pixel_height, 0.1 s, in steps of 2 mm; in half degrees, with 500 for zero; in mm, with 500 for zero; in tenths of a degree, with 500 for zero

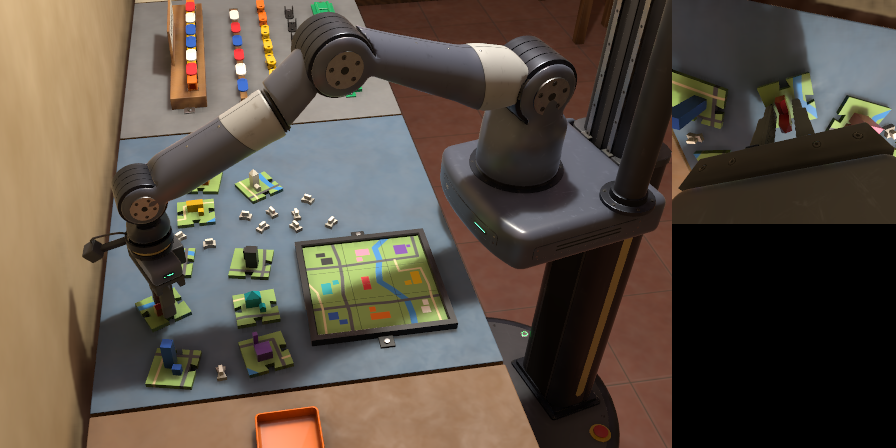R -283 895 864, 1 100 0, -56 1 83, 25. Base. Camera 1768, 0 64 76, 100 1 0

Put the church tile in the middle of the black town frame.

R163302437500500500475 B500500500
